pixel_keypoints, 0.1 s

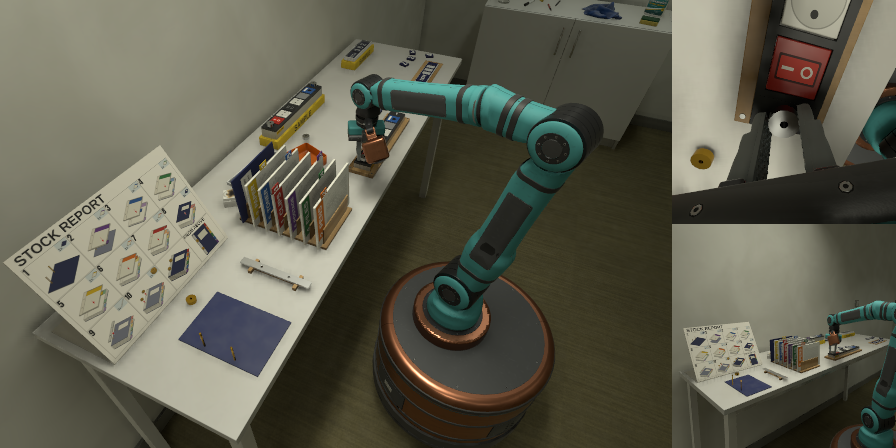R 92 -220 1399, -1 72 70, 100 -3 4, 25. Camera 873, 1 -72 -70

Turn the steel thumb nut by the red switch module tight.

R529349500524396503530399497
